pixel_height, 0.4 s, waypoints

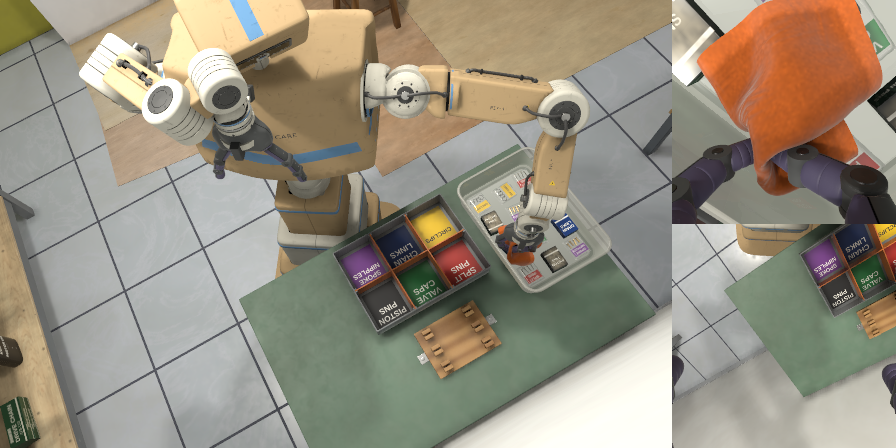R -243 822 432, -1 100 -9, 99 0 -10, 126, tips 0 -74 146, 0 74 147. L 287 1389 464, 0 100 0, 96 0 -29, 1, tips 0 -2 143, 0 -20 144. Base. Camera 1440, -12 92 37, 99 13 0

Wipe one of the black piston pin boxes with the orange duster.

R259173618 L521245050500500500499t500476483i500539479 B500500500
